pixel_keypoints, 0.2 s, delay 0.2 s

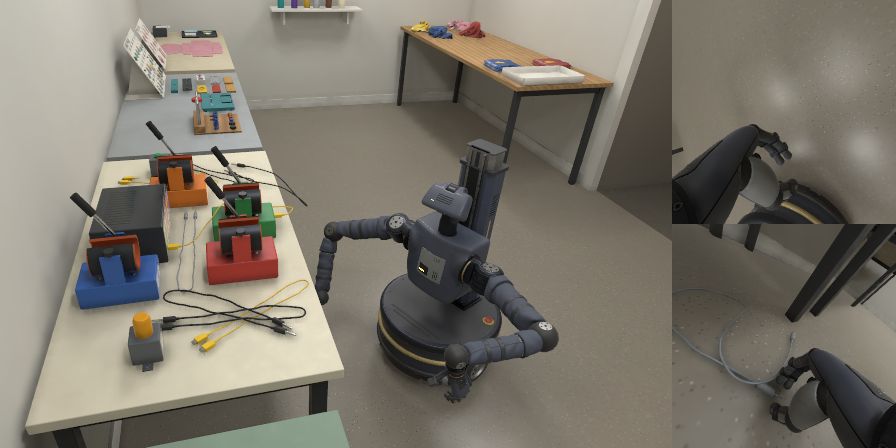R -180 461 2488, -16 85 50, -66 -47 58, 26, tips 15 26 124, 24 67 125, 6 68 126, -10 40 66, -21 39 60. L 364 550 1688, -24 29 92, -58 -81 11, 28, tips 15 -26 124, 24 -69 125, 7 -68 125, -10 -40 66, -22 -39 59. Base. Camera 1711, 4 -85 -52

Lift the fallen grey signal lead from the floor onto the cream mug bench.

R463612495462644496458638493t500505500i500495500m500494500r500500500l500500500 L624744500602732500612754500t499500500i500500500m501499500r500500500l500500500 B500500500
